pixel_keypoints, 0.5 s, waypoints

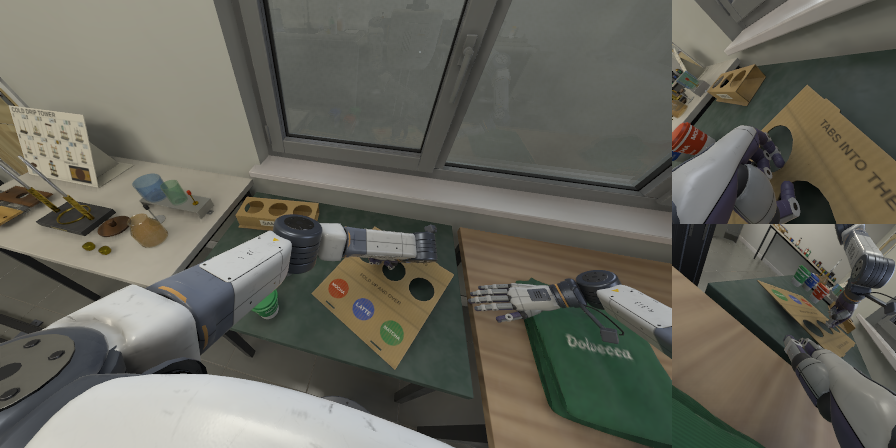R 497 270 667, -15 65 75, -98 -22 -1, 29, tips 55 104 74, 26 143 96, 4 153 102, -18 145 97, -40 121 88. L 154 132 769, 0 68 73, 72 51 -47, 9, tips 18 -29 107, 18 -63 108, 6 -44 66, -10 -40 58, -21 -39 53. Base. Camera 1401, 0 -68 -74

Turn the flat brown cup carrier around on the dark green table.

R697609500672635500658631500t500500500i500501500m500500500r500499501l500499500 L559522500554559502551552499t500496498i501505498m500499498r499498498l500498498 B500500500
